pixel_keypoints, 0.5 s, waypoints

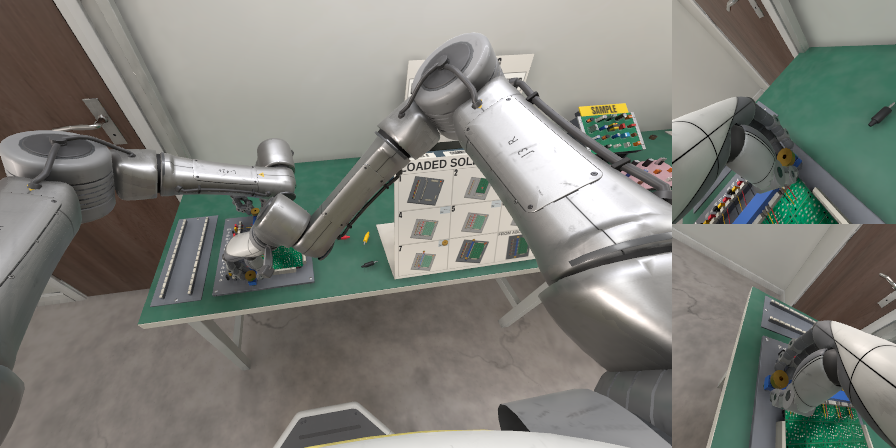R -205 121 631, 1 65 76, -98 -16 15, 23, tips 15 31 134, 26 72 136, 7 69 136, -11 43 71. L -239 -43 775, 1 66 75, 98 16 -15, 24, tips 15 -30 134, 25 -70 135, 7 -71 136, -11 -44 71. Base. Camera 599, 0 -66 -75

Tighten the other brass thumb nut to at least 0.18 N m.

R400529499419574503409572495t501510498i499492498m500493498r500500497 L408430498424478502415478495t501492498i500506499m499506498r500500499 B500500501
